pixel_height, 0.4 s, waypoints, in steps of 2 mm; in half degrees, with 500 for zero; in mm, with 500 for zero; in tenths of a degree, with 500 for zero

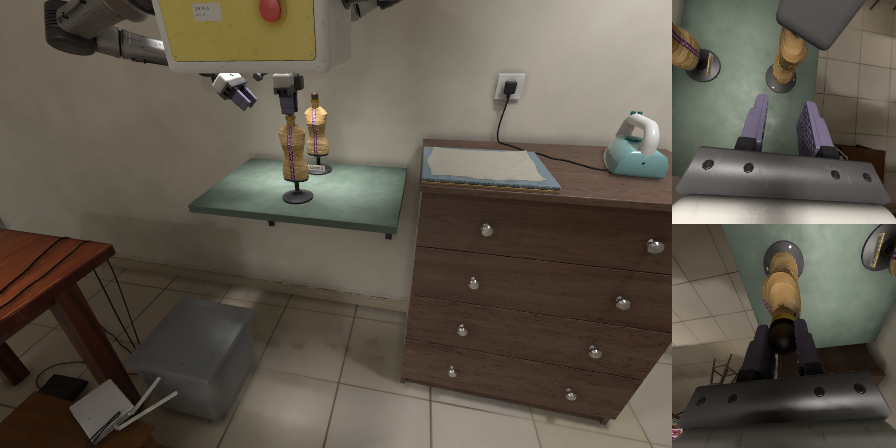R -149 218 1059, 0 100 0, 22 0 98, 25. L -286 204 1107, 68 71 -18, -26 0 -97, 35. Base. Camera 1340, -1 51 86, 100 3 0

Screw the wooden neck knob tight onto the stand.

R289108562500569500489 L247102568 B500500500
